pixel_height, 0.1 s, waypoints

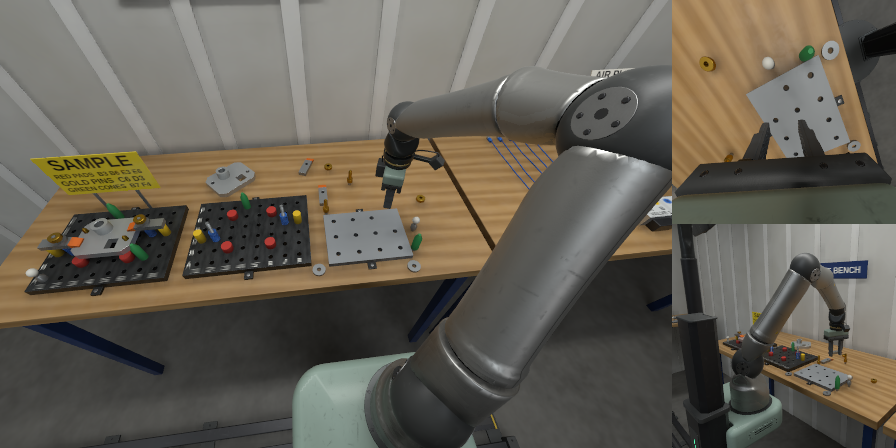R 144 524 515, 0 100 0, -27 0 -96, 40. Base. Camera 666, 0 78 63, 100 0 0

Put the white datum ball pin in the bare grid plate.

R418207103500491500500
